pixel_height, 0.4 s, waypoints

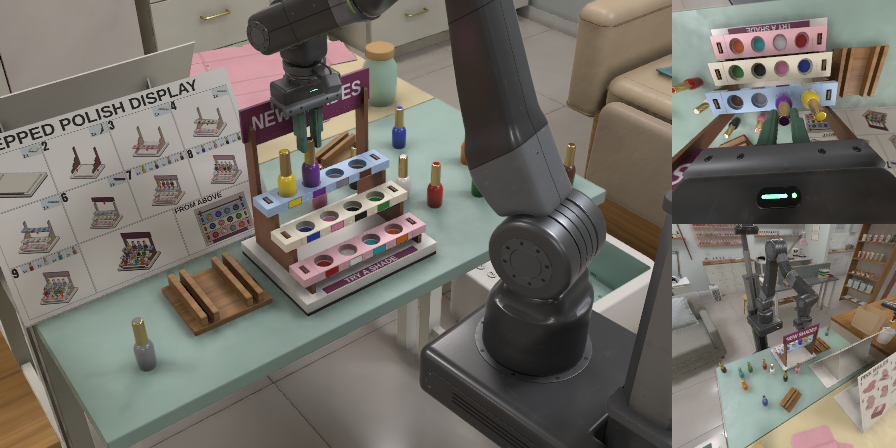R -69 693 1207, 0 100 0, -81 0 -58, 17. Base. Camera 921, -2 58 81, 100 3 0

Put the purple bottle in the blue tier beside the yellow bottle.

R308135240500500500496 B501501500
